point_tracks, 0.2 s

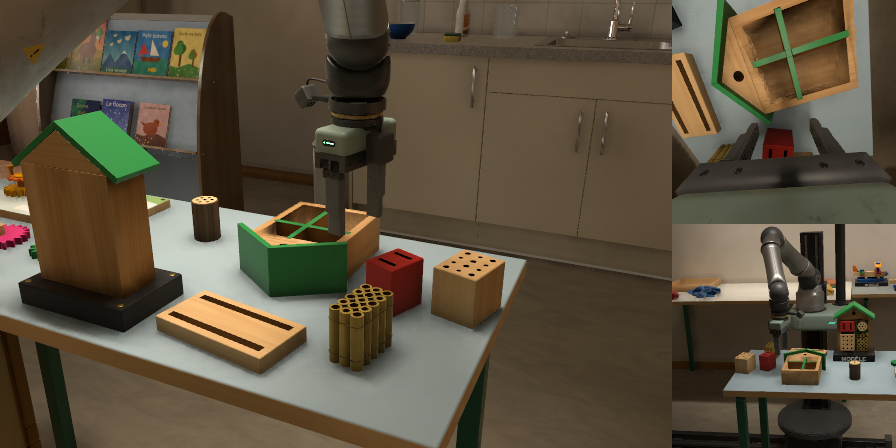R 26 -10 805, 0 93 36, 61 -28 74, 72. Camera 376, 0 -93 -36
0: (356.3, 122.7, 0.762)
1: (333.4, 225.2, 0.771)
2: (375.5, 205.4, 0.839)

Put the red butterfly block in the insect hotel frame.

0: (384.3, 130.9, 0.725)
1: (354.0, 238.0, 0.735)
2: (407.2, 217.1, 0.800)
